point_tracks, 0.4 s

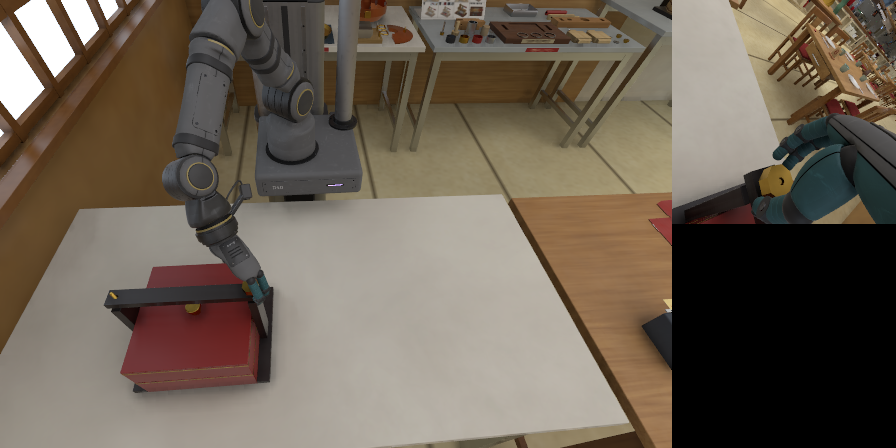R -151 111 603, -5 63 77, 63 62 -46, 37, tips 13 14 104, 20 64 105, 5 64 105. Base. Camera 754, 4 -64 -77
0: (240.4, 245.9, 0.510)
1: (243.3, 273.5, 0.616)
2: (259.8, 295.8, 0.590)
3: (0.013, 0.014, 0.104)
4: (0.020, 0.064, 0.105)
5: (0.005, 0.064, 0.105)
base: (0.000, 0.000, 0.000)

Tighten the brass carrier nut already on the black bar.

0: (237.3, 244.9, 0.510)
1: (233.7, 286.4, 0.598)
2: (266.0, 282.2, 0.606)
3: (0.012, 0.014, 0.104)
